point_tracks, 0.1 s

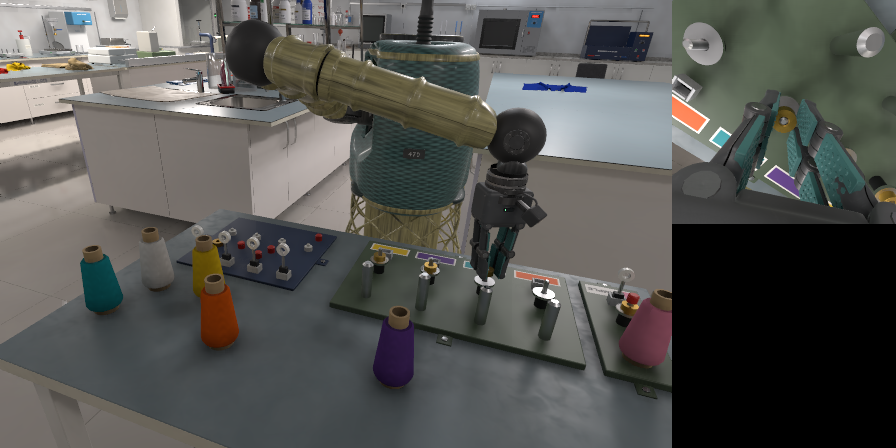R 275 71 750, -3 90 43, -100 1 -9, 20. Camera 455, 3 -90 -43
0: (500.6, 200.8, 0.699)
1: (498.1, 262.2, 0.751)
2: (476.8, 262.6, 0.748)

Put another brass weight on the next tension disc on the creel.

0: (499.2, 206.5, 0.703)
1: (494.3, 267.2, 0.755)
2: (478.1, 267.6, 0.753)
